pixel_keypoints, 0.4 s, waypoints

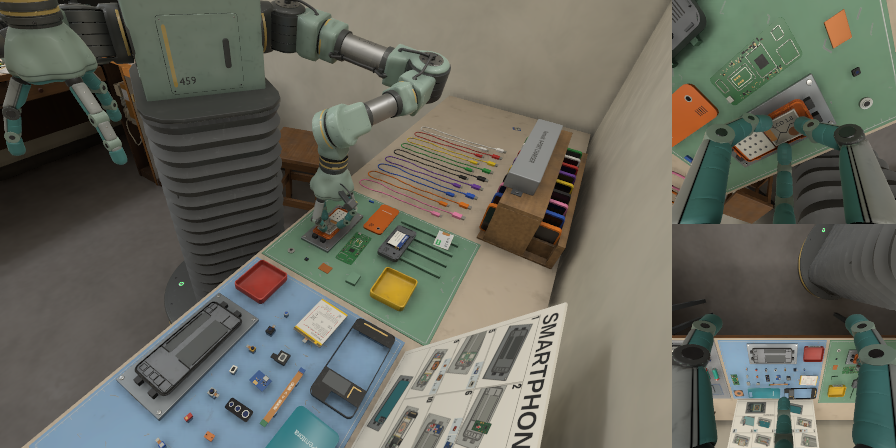R -369 -128 529, -6 76 65, 89 -25 37, 142, tips 0 -82 147, 71 41 147, -71 41 147. L -15 -5 849, -6 76 65, -58 50 -64, 31, tips 0 22 146, 21 -12 146, -22 -12 146. Base. Camera 584, 6 -76 -65

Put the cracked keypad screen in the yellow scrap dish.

R212237498183381498310356498 L495430495488499501497488490t500497499i494503498m505502498 B500500500
